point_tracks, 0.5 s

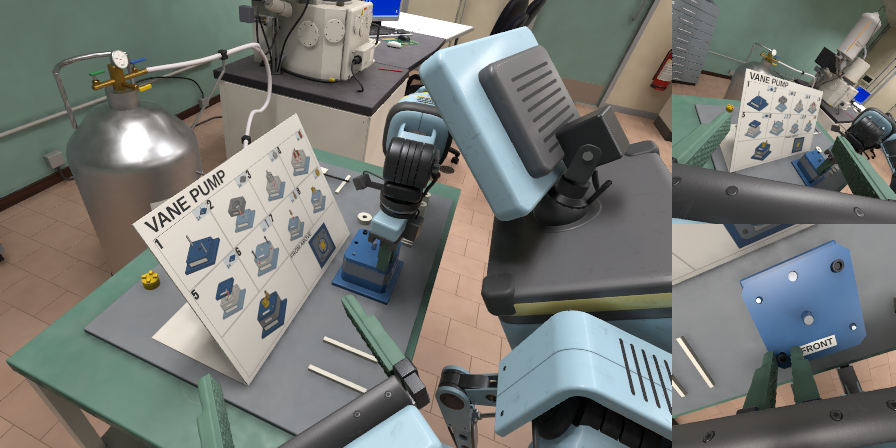R 94 68 715, -10 78 61, 51 -49 71, 16. L -38 98 287, -41 -47 78, 87 -46 18, 110. Base. Camera 588, 9 -78 -62
0: (397.1, 207.6, 0.641)
1: (380.6, 264.3, 0.702)
2: (388.5, 253.6, 0.728)
10: (357.9, 525.0, 0.193)
11: (359.1, 309.2, 0.299)
12: (205.2, 398.4, 0.275)
base: (0.000, 0.000, 0.000)

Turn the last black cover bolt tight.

0: (397.2, 207.7, 0.641)
1: (390.6, 265.1, 0.703)
2: (379.0, 253.2, 0.726)
10: (357.0, 525.3, 0.193)
11: (358.5, 309.4, 0.299)
12: (204.5, 398.6, 0.275)
